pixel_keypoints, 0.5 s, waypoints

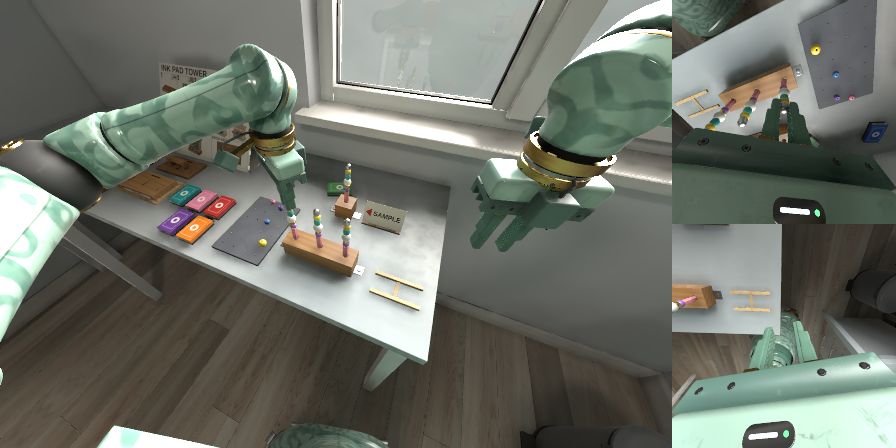R 230 24 332, -1 67 74, 99 11 -9, 26. L -98 -47 458, 1 66 75, -54 -63 56, 11. Base. Camera 476, 0 -67 -74

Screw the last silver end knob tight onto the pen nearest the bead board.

R710422501 L440384502452458500451471502 B500500500
